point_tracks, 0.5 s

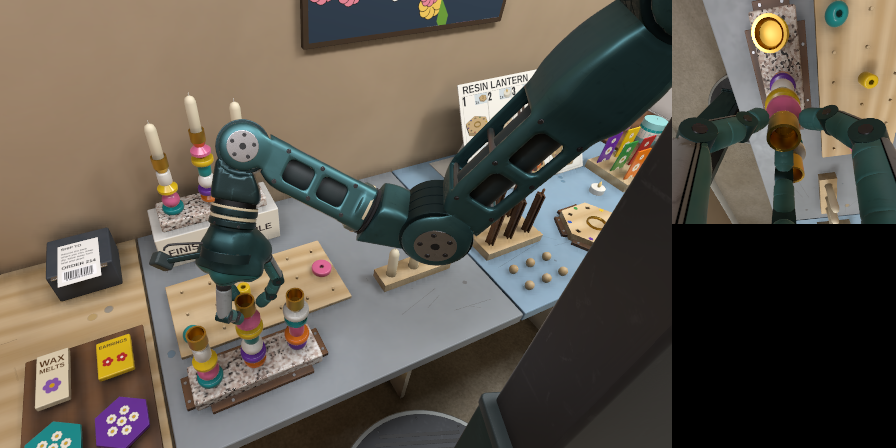R -140 119 651, -3 72 69, 24 -67 71, 32, tips 0 -24 153, 21 12 152, -22 13 153. Base. Camera 730, 3 -73 -68
0: (232.4, 247.2, 0.568)
1: (235.9, 315.5, 0.632)
2: (249.4, 288.0, 0.669)
3: (0.000, -0.024, 0.153)
4: (0.021, 0.012, 0.152)
5: (-0.022, 0.013, 0.153)
base: (0.000, 0.000, 0.000)

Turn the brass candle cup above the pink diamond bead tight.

0: (232.2, 246.7, 0.569)
1: (239.5, 315.8, 0.632)
2: (246.1, 287.9, 0.669)
3: (0.000, -0.022, 0.153)
4: (0.021, 0.012, 0.153)
5: (-0.020, 0.011, 0.152)
